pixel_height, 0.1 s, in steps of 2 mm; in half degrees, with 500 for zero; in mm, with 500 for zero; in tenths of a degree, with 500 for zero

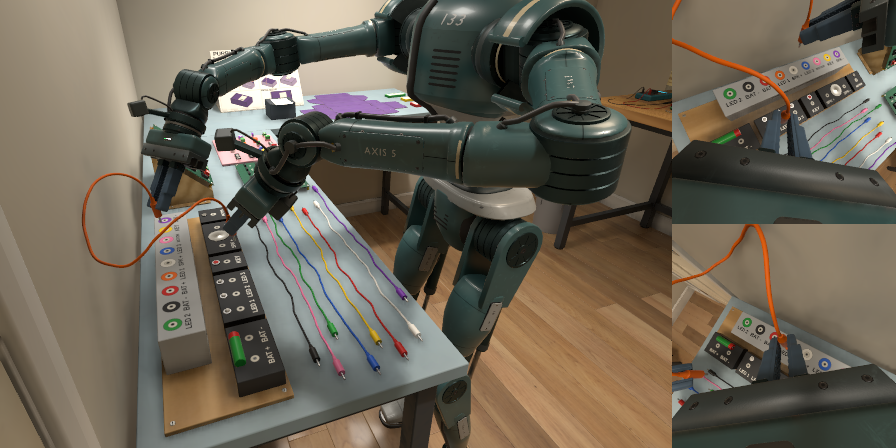R -302 325 670, -28 79 -55, -87 4 49, 11. L -160 329 604, -59 75 30, 32 -12 94, 11. Base. Camera 1365, 0 48 88, 100 0 0

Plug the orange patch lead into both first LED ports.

R160221503493500508489 L236247495493500506490 B500500500
